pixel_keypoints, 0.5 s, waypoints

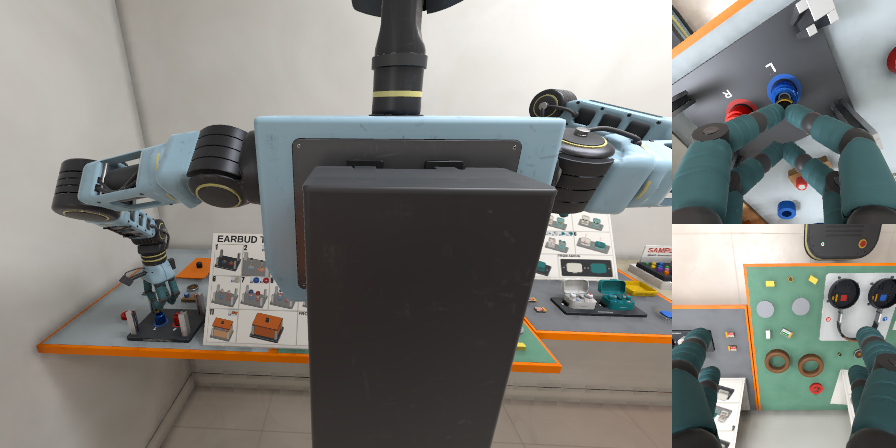R 447 -35 710, 0 94 34, -100 -2 4, 112, tips 19 -66 131, 19 66 131, -19 66 131, -19 -66 131. L -497 228 890, 0 94 35, -84 -19 50, 0, tips 19 8 129, 19 -7 129, -19 -6 130, -19 5 130. Base. Camera 590, 0 -94 -35

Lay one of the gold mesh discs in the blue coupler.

R703397500i500500500 L320567500327619503331622503t500492496i500514493m500517491r500483491
